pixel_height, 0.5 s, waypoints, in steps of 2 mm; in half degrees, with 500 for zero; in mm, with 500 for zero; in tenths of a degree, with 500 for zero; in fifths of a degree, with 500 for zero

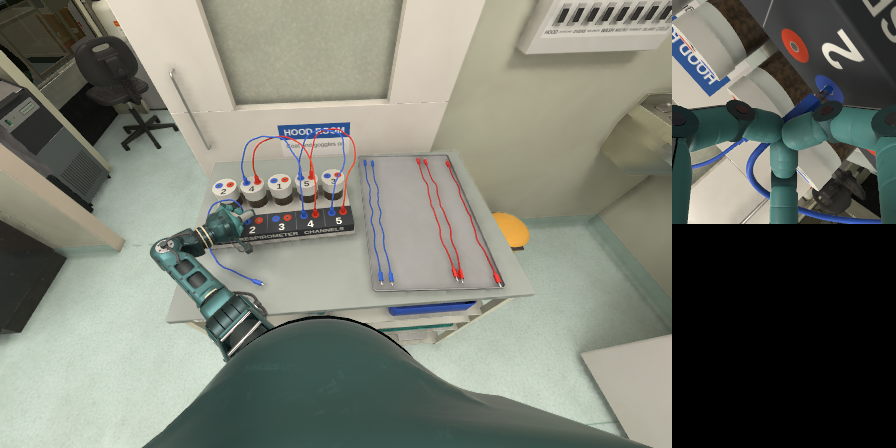R -290 617 485, 18 53 83, -91 41 -6, 2, tips 0 -9 138, 7 4 132, -9 5 138. Base. Head -8 54. Camera 1571, 0 81 58, 100 0 0

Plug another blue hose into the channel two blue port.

R246219463476499504498t500511492i498498498m514492489 B500500500
